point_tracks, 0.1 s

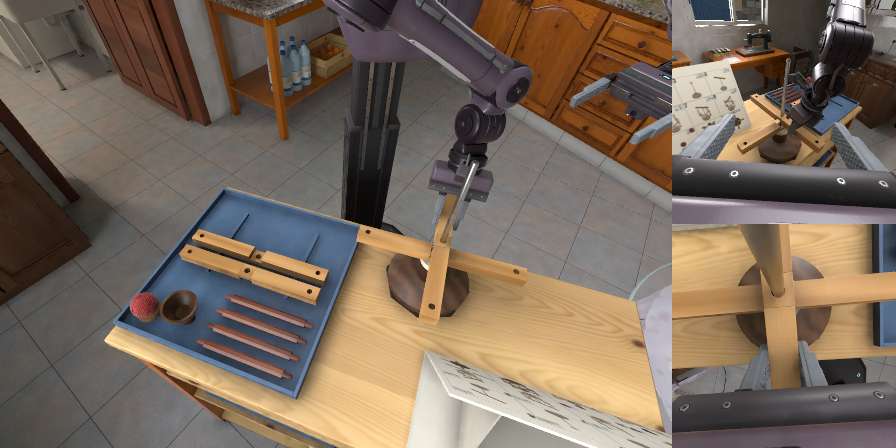R 232 -6 719, -11 83 55, -95 -26 20, 30. L 469 -185 588, -88 48 -7, -43 -70 57, 110. Base. Camera 690, 1 -64 -77
0: (462.7, 168.1, 0.653)
1: (456.7, 223.2, 0.714)
2: (432.9, 217.2, 0.724)
10: (662.4, 84.8, 0.597)
11: (575.1, 97.4, 0.625)
12: (641.9, 136.6, 0.550)
base: (0.000, 0.000, 0.000)

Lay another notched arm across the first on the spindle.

0: (462.4, 168.0, 0.653)
1: (449.2, 221.5, 0.716)
2: (439.6, 219.0, 0.720)
10: (662.4, 84.8, 0.596)
11: (575.1, 97.4, 0.625)
12: (641.9, 136.6, 0.550)
